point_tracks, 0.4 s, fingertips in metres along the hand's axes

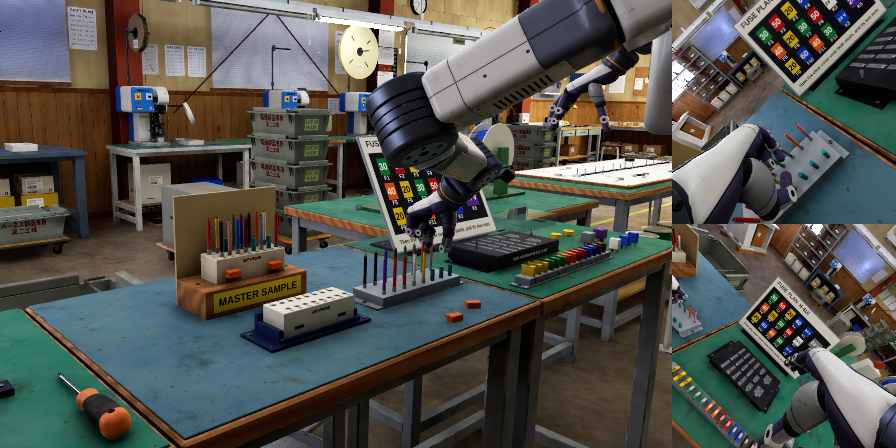R 546 -220 1363, -2 98 20, -80 -13 58, 96, tips 15 -12 123, 21 106 124, 4 106 125, -13 107 122, -28 104 102. L 189 54 1197, -6 96 27, 50 26 -82, 6, tips 17 -32 106, 18 -62 108, 6 -44 75, -10 -40 66, -21 -39 60. Base. Camera 372, 2 -98 -20
0: (583.3, 70.1, 1.339)
1: (605.5, 126.2, 1.330)
2: (551.9, 124.1, 1.397)
3 thumb: (0.015, -0.012, 0.123)
4 index: (0.021, 0.106, 0.124)
5 middle: (0.004, 0.106, 0.125)
6 ring: (-0.013, 0.107, 0.122)
7 little: (-0.028, 0.104, 0.102)
10: (437.3, 191.1, 1.164)
11: (435.2, 252.4, 1.186)
12: (426.8, 248.4, 1.207)
13 thumb: (0.017, -0.032, 0.106)
14 index: (0.018, -0.062, 0.108)
15 middle: (0.006, -0.044, 0.075)
16 ring: (-0.010, -0.040, 0.066)
17 little: (-0.021, -0.039, 0.060)
base: (0.000, 0.000, 0.000)

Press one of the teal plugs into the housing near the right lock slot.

0: (583.4, 70.1, 1.339)
1: (605.5, 126.2, 1.330)
2: (551.9, 124.2, 1.397)
10: (453.0, 206.3, 1.209)
11: (450.1, 265.2, 1.230)
12: (442.1, 261.0, 1.252)
13 thumb: (0.018, -0.032, 0.106)
14 index: (0.017, -0.063, 0.108)
16 ring: (-0.010, -0.041, 0.066)
